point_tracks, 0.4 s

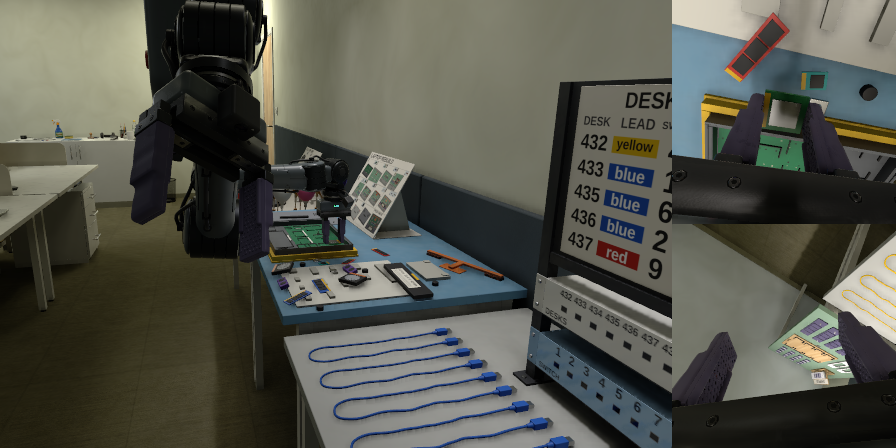R -103 2 393, 8 88 -46, 60 33 73, 94. L -7 45 1497, -1 97 24, -95 6 -30, 37. Base. Camera 490, 1 -97 -25
0: (211.9, 108.8, 0.449)
1: (142.8, 199.1, 0.352)
2: (257.2, 246.1, 0.435)
10: (332.9, 199.2, 1.467)
11: (323.6, 238.6, 1.488)
12: (341.5, 237.2, 1.505)
base: (0.000, 0.000, 0.000)

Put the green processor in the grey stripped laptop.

0: (212.0, 108.7, 0.449)
1: (142.7, 199.0, 0.352)
2: (257.1, 246.1, 0.435)
10: (326.5, 192.3, 1.574)
11: (318.7, 229.0, 1.596)
12: (333.9, 228.0, 1.611)
